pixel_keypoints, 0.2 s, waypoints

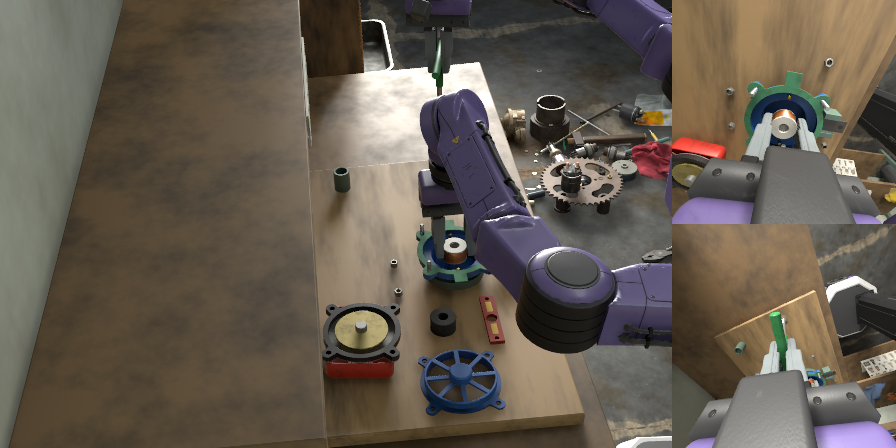R 162 -253 1540, 7 78 62, 98 6 -19, 11. L 171 30 1417, 7 78 62, 100 -9 -1, 34. Base. Camera 982, -7 -78 -62

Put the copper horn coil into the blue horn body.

R601154500596258499608258500 L617432502632530502601534502 B500500500
